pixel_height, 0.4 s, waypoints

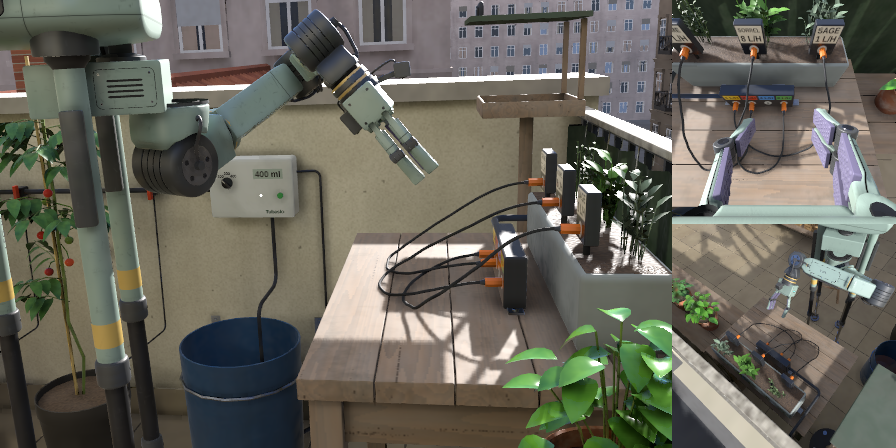R 124 174 1030, 64 77 -9, -14 0 -99, 72. Base. Camera 401, -1 25 97, 100 4 0

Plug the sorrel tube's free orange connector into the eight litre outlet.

done
